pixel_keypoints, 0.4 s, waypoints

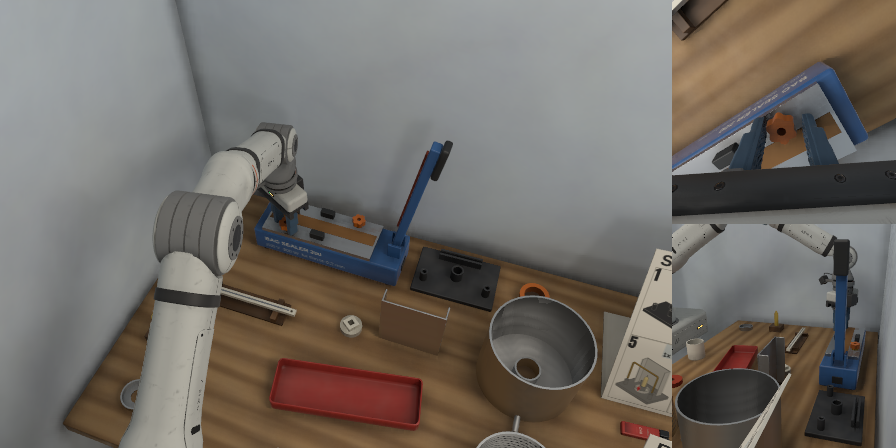R -105 -3 1263, 2 64 77, -66 -57 49, 35. Camera 1062, -1 -64 -77

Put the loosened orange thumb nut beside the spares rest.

R444438500446512497452482503
